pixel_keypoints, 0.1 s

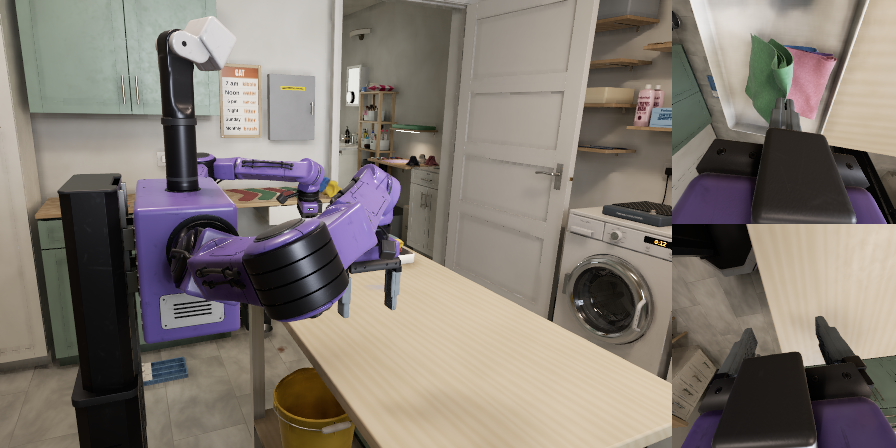R 57 147 835, -3 97 24, 91 -7 40, 85. L -99 31 1504, -7 91 41, 26 41 -87, 1. Base. Camera 1357, 2 -97 -24

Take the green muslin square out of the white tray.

R533524500 L471461501470513503468511498 B500500500
